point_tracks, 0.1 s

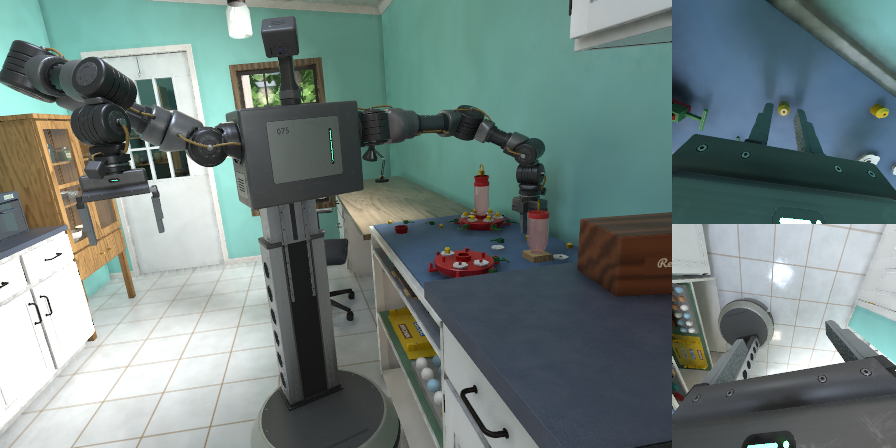R -414 17 770, 10 96 25, -89 19 -40, 110. L 688 27 1383, 10 96 25, 38 20 -90, 30. Base. Camera 481, -10 -96 -25
0: (112.2, 171.3, 0.739)
1: (161.9, 225.1, 0.796)
2: (89.1, 238.3, 0.744)
10: (528.5, 197.7, 1.353)
11: (533.5, 232.1, 1.361)
12: (521.8, 229.1, 1.406)
base: (0.000, 0.000, 0.000)

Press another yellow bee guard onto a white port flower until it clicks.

0: (112.2, 171.4, 0.739)
1: (161.8, 225.1, 0.796)
2: (89.1, 238.4, 0.744)
10: (528.4, 201.0, 1.357)
11: (533.4, 235.4, 1.364)
12: (521.7, 232.3, 1.409)
